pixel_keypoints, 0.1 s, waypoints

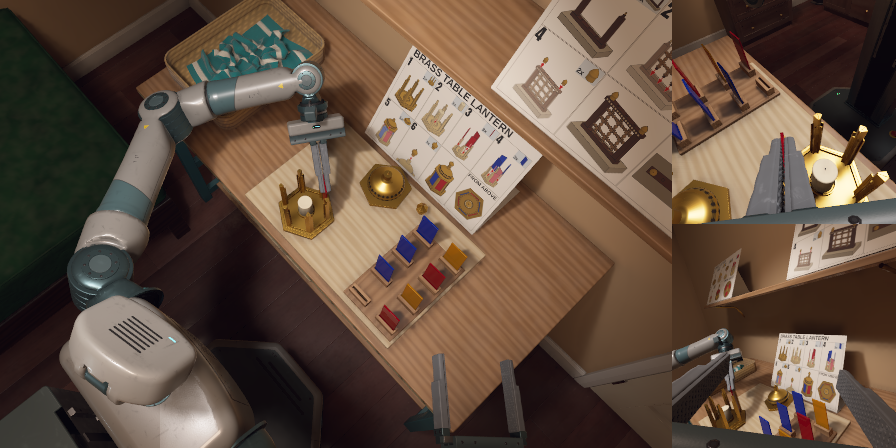R 238 244 945, 0 -90 43, 93 16 33, 128. L -27 -92 1325, 14 92 37, -98 18 -8, 3. Base. Camera 2166, 0 -37 -93

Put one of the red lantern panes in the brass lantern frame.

R645818500599703500671712500 L481382522485452522492450521 B500500500
